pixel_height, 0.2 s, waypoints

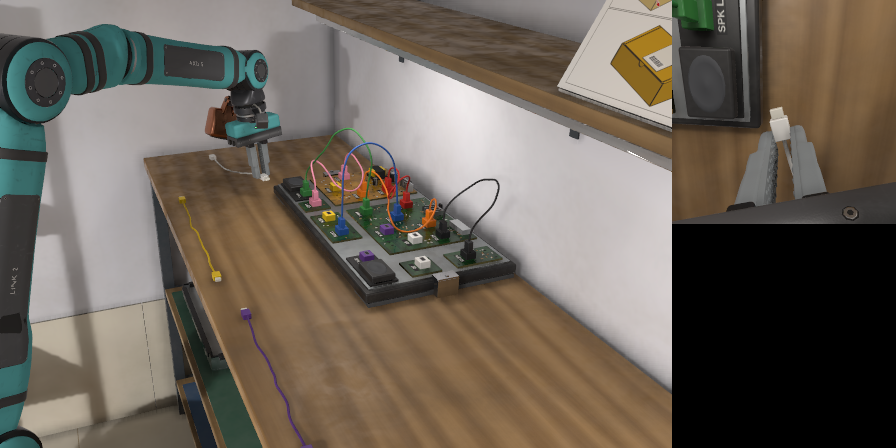R -171 552 1502, 11 99 -2, -81 8 -58, 13. Base. Camera 616, 0 41 91, 100 1 0

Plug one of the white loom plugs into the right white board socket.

R256138144517506493487 B500500500
